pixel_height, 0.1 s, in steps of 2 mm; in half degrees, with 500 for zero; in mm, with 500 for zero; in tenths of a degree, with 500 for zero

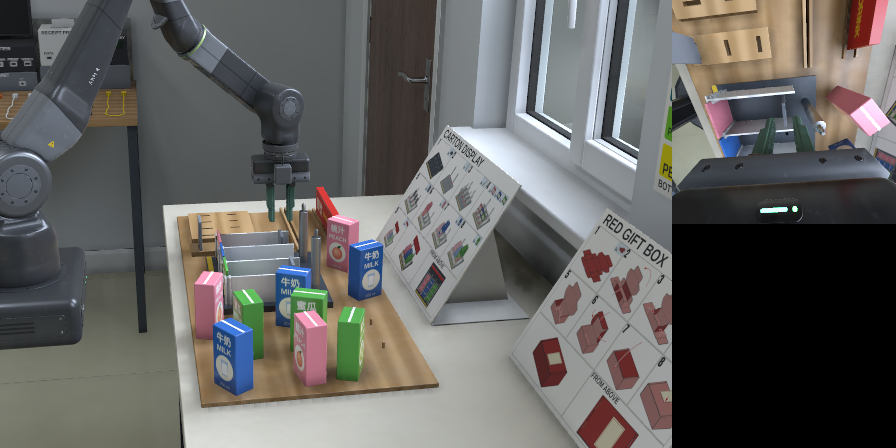R -97 646 1772, 1 100 0, 98 -1 19, 25. Base. Camera 1575, 1 35 94, 100 -2 0

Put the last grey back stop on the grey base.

R273196481500500500500 B500500500
